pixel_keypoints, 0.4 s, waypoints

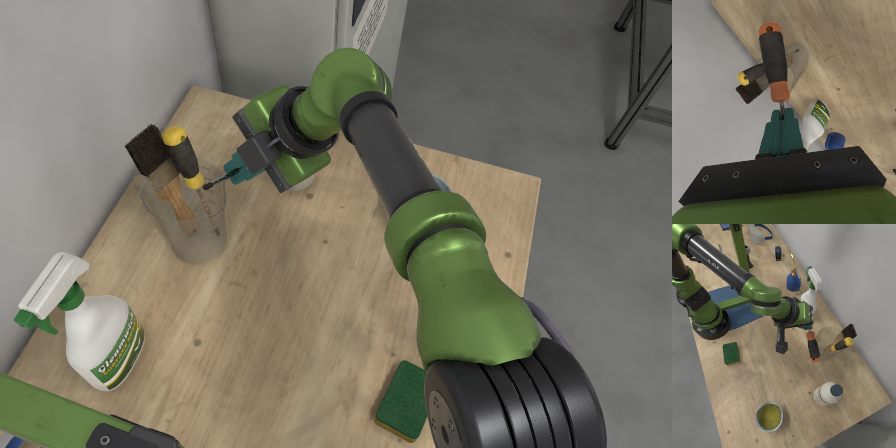R -112 -66 678, -58 24 78, 52 84 13, 5. Camera 1732, 4 -53 -85

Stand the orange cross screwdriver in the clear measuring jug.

R413340513359370511359395501
